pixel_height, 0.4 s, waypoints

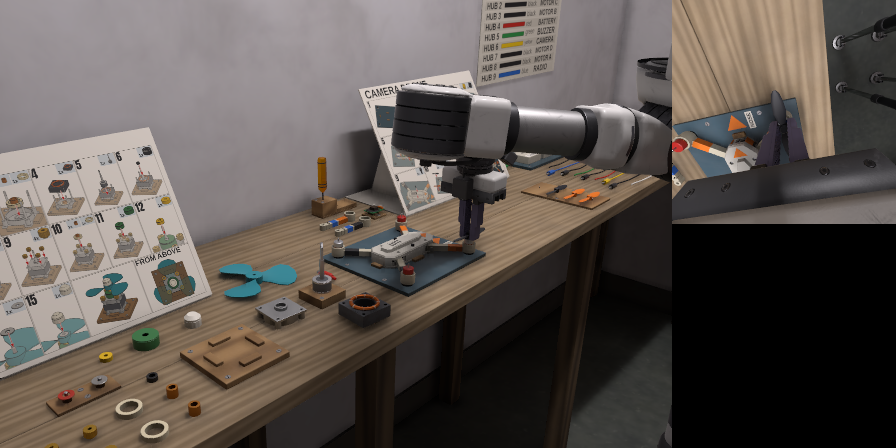R 250 453 1125, 0 100 0, 71 0 -70, 12. Base. Camera 504, 0 36 93, 100 0 0

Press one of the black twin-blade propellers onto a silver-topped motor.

R469229054500500500488 B500500500
